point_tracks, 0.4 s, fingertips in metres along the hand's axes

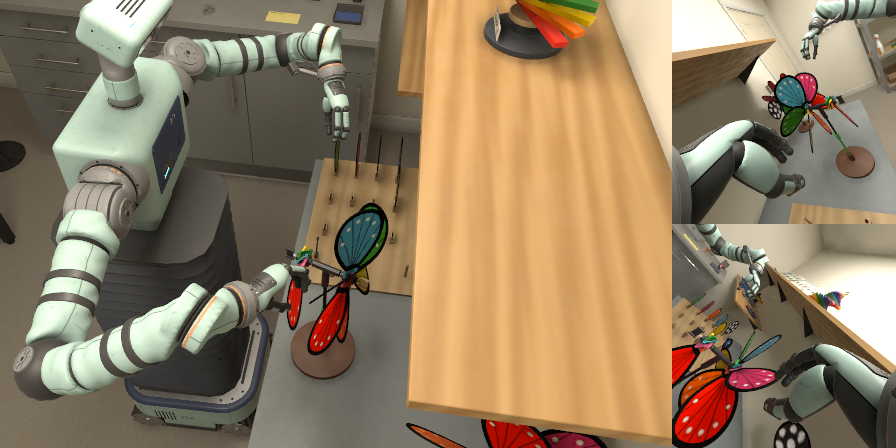R -69 116 887, 40 43 81, 56 -81 15, 26, tips 13 20 104, 20 59 106, 5 58 105. L -5 -202 1235, -9 86 50, -47 -48 74, 26, tips 13 -20 105, 20 -59 105, 5 -58 105. Base. Camera 1994, 3 -66 -75
0: (253.2, 267.6, 0.790)
1: (284.0, 306.6, 0.883)
2: (300.2, 283.0, 0.890)
3 thumb: (0.013, 0.020, 0.104)
4 index: (0.020, 0.059, 0.106)
5 middle: (0.005, 0.058, 0.105)
10: (337.3, 79.9, 1.174)
11: (327.9, 129.2, 1.252)
12: (337.5, 136.7, 1.218)
13 thumb: (0.013, -0.020, 0.105)
14 index: (0.020, -0.059, 0.105)
15 middle: (0.005, -0.058, 0.105)
base: (0.000, 0.000, 0.000)

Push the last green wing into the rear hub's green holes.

0: (253.3, 267.6, 0.790)
1: (284.0, 306.6, 0.883)
2: (300.3, 283.1, 0.890)
4 index: (0.020, 0.058, 0.105)
10: (336.0, 78.9, 1.260)
11: (327.5, 123.8, 1.342)
12: (340.5, 130.4, 1.315)
13 thumb: (0.014, -0.020, 0.105)
